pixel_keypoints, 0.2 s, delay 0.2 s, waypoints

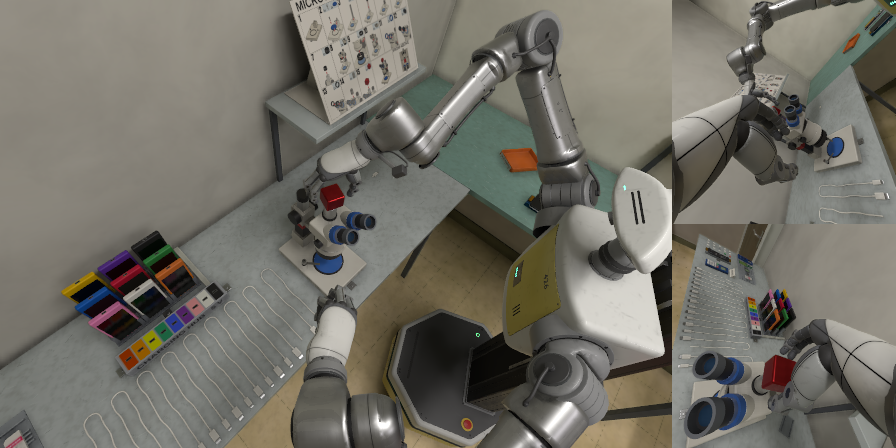R -7 -69 805, -11 51 85, -98 8 -17, 70, tips 12 8 134, 25 94 135, 7 94 135, -11 44 71. L -16 182 666, -27 3 96, -39 91 -14, 48, tips 13 -19 134, 25 -83 135, 7 -83 135, -11 -44 71. Base. Camera 995, 7 -55 -83

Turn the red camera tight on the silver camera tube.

R501402503507436519483474479t500500500i500501500m500500500r500500499 L509662500485659500497614499t500501500i500500500m500501500r500500499 B500500500
